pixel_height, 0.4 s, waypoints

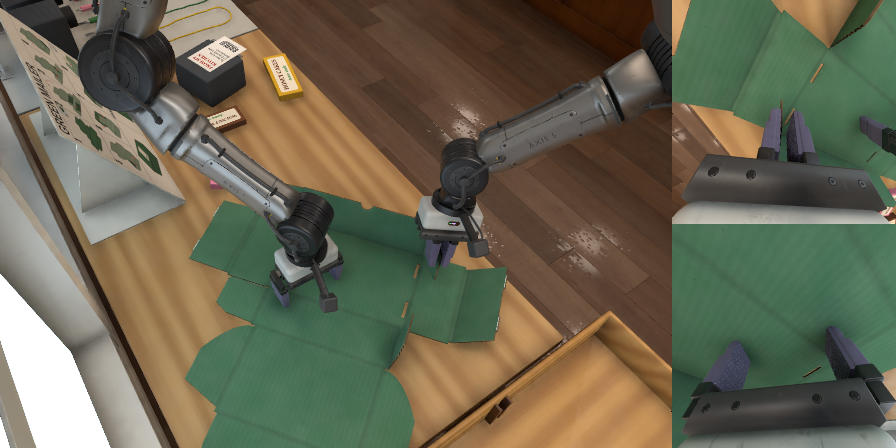R -33 843 498, 0 100 0, -84 0 -54, 94. L 191 784 520, -11 95 -30, -99 -12 -3, 12. Base. Camera 858, 2 80 60, 100 -2 0

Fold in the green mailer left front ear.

R307283006500498500501 L413248074492573477499 B500500500
